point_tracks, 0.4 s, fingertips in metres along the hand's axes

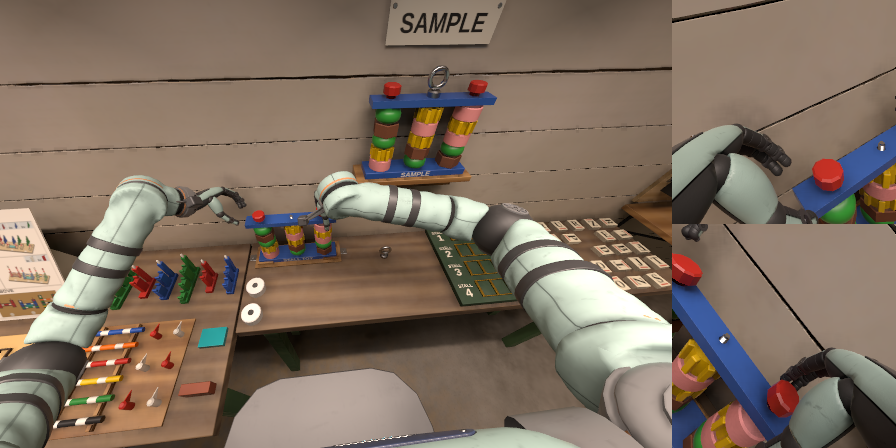R -36 -25 609, -4 57 82, -27 -79 54, 70, tips 13 -2 105, 18 81 106, 3 81 105. L -254 -30 584, 51 53 67, 0 78 -62, 47, tips 13 -10 104, 18 -69 105, 4 -69 105. Base. Head -6 46. Camera 633, 0 -67 -74
0: (321.3, 182.0, 0.511)
1: (326.1, 227.3, 0.585)
2: (318.1, 201.7, 0.634)
3 thumb: (0.013, -0.002, 0.105)
4 index: (0.018, 0.081, 0.106)
5 middle: (0.003, 0.081, 0.105)
10: (194.3, 181.4, 0.503)
11: (233.8, 221.6, 0.563)
12: (240.7, 202.4, 0.605)
13 thumb: (0.013, -0.010, 0.104)
14 index: (0.018, -0.069, 0.105)
15 middle: (0.004, -0.069, 0.105)
base: (0.000, 0.000, 0.000)
head: (-0.101, 0.798)

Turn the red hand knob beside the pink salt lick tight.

0: (321.6, 182.6, 0.510)
1: (326.1, 227.6, 0.585)
2: (318.2, 201.8, 0.633)
3 thumb: (0.012, -0.001, 0.105)
4 index: (0.018, 0.080, 0.106)
5 middle: (0.003, 0.080, 0.105)
10: (191.9, 190.7, 0.530)
11: (236.2, 224.0, 0.578)
12: (241.2, 206.1, 0.623)
13 thumb: (0.013, -0.009, 0.104)
15 middle: (0.004, -0.070, 0.105)
